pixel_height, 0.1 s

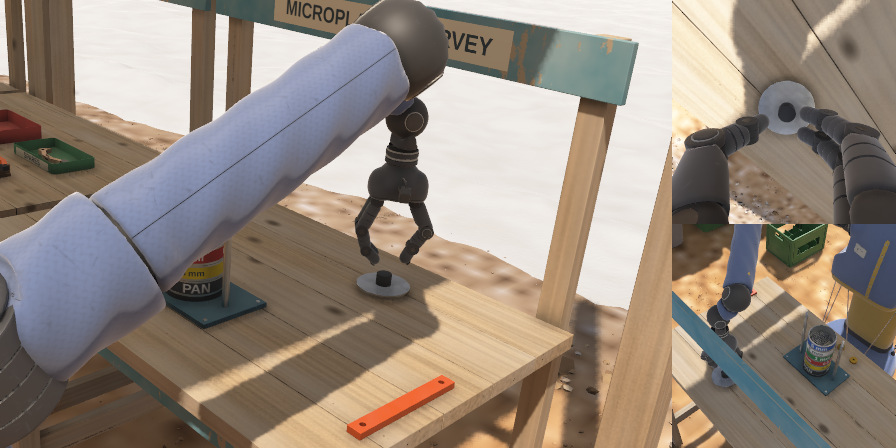R 154 574 1371, 0 100 0, -100 0 -1, 38, tips 0 -31 176, 15 29 178, -15 29 178. Base. Camera 652, 3 36 93, 100 -9 0

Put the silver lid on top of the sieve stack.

R387257066500500500501t500500500i500500500m500500500 B500500500
